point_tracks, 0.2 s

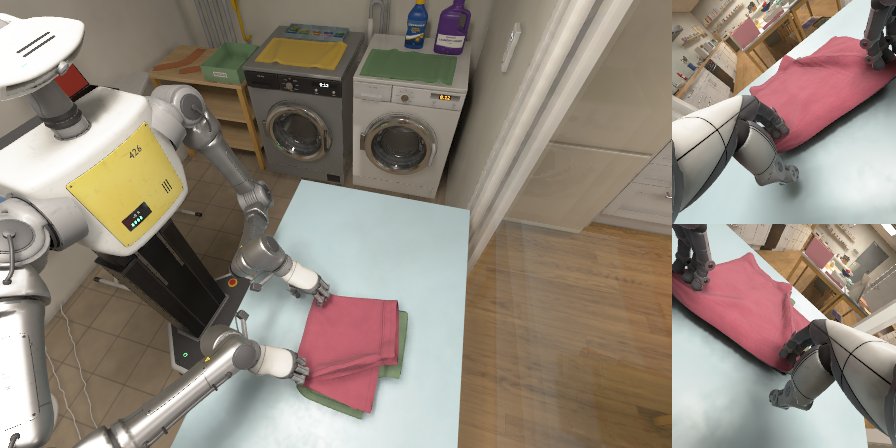R -132 386 870, 4 61 79, 99 10 -12, 54, tips 13 16 134, 25 86 135, 7 86 135, -11 86 131. L -85 228 988, 4 61 79, -97 -18 19, 54, tips 13 -16 134, 25 -86 135, 6 -87 135, -11 -87 131. Base. Camera 986, -4 -61 -80
0: (277.8, 353.8, 0.775)
1: (272.5, 364.5, 0.875)
2: (299.3, 368.6, 0.866)
3: (0.013, 0.016, 0.134)
4: (0.025, 0.086, 0.135)
5: (0.007, 0.086, 0.135)
6: (-0.011, 0.086, 0.131)
10: (302.3, 278.9, 0.893)
11: (295.7, 294.8, 0.995)
12: (318.8, 300.1, 0.981)
13: (0.013, -0.016, 0.134)
14: (0.025, -0.086, 0.135)
15: (0.006, -0.087, 0.135)
16: (-0.011, -0.087, 0.131)
base: (0.000, 0.000, 0.000)

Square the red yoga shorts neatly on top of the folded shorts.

0: (272.7, 352.2, 0.773)
1: (267.8, 363.0, 0.873)
2: (294.7, 367.1, 0.864)
3: (0.013, 0.015, 0.134)
4: (0.025, 0.087, 0.135)
10: (298.0, 277.3, 0.891)
11: (291.9, 293.4, 0.993)
12: (314.5, 298.6, 0.979)
13: (0.013, -0.015, 0.134)
15: (0.006, -0.084, 0.135)
16: (-0.011, -0.086, 0.131)
